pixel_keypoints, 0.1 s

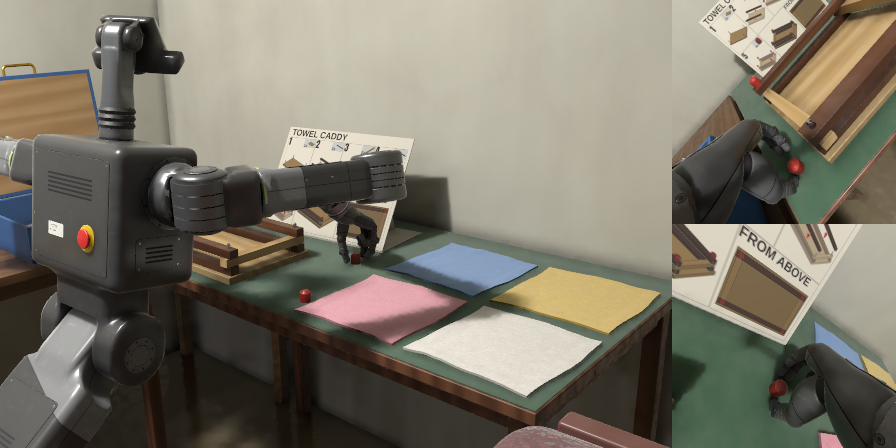R 48 75 1721, 3 96 29, 82 -19 54, 37, tips 15 21 124, 24 72 125, 6 73 125, -10 40 67, -21 39 59. L -511 17 1889, 3 96 29, -86 17 -48, 37, tips 15 -21 124, 24 -73 125, 7 -73 125, -10 -40 66, -22 -39 60. Base. Camera 1349, -3 -96 -29

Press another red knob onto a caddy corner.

R518473500508549499529541501t500500500i500500500m500500500r500500500l500500500 L302446501298515502317511500t500499500m499501500r500500499l500500500 B500500500
